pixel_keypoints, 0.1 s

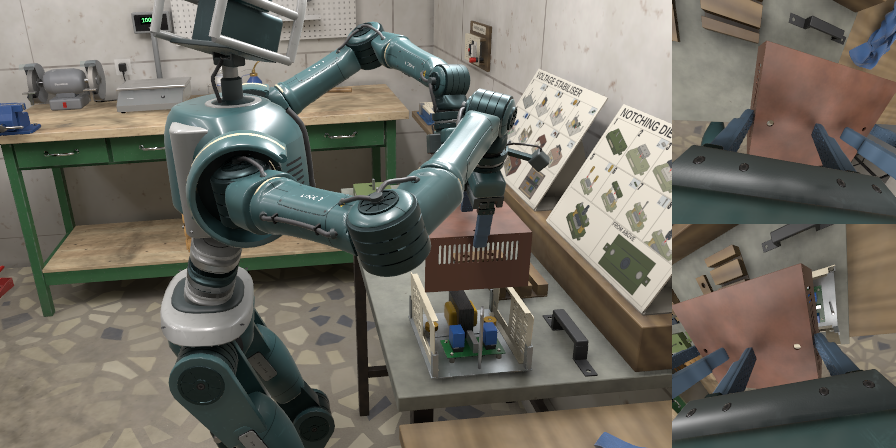R 230 -3 1074, 2 77 64, 7 64 -76, 82. L 222 -57 1209, 6 99 10, 6 10 -99, 82. Base. Camera 1524, -4 -92 -38

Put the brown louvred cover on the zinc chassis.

R647412486631470488645529494 L615361480627459477614458474
